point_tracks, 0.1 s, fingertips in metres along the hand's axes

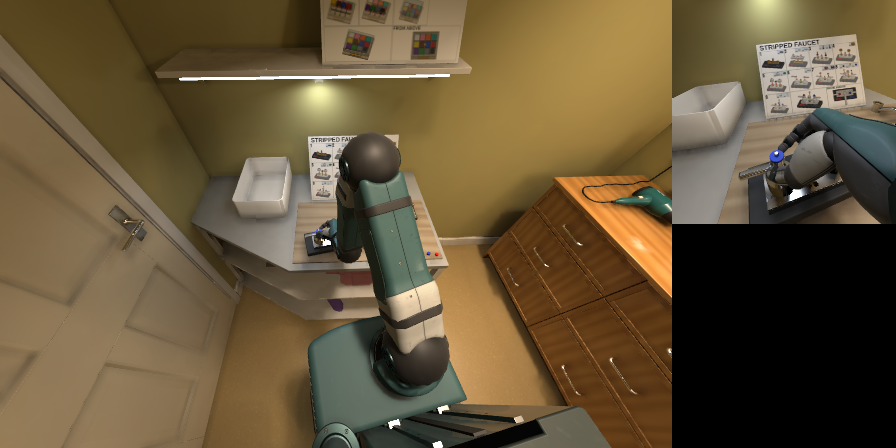R -64 30 888, -66 20 72, 39 -73 56, 15, tips 15 26 125, 16 67 125, 7 45 69. Base. Head -12 52. Camera 821, 0 -62 -78
0: (339.5, 224.8, 0.801)
1: (317.0, 233.9, 0.878)
2: (320.8, 227.3, 0.898)
3 thumb: (0.015, 0.026, 0.125)
4 index: (0.016, 0.067, 0.125)
5 middle: (0.007, 0.045, 0.069)
base: (0.000, 0.000, 0.000)
head: (-0.211, 0.900)

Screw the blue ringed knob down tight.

0: (330.0, 212.9, 0.795)
1: (318.0, 233.3, 0.876)
2: (319.2, 226.5, 0.896)
3 thumb: (0.015, 0.027, 0.125)
4 index: (0.015, 0.066, 0.125)
5 middle: (0.006, 0.043, 0.073)
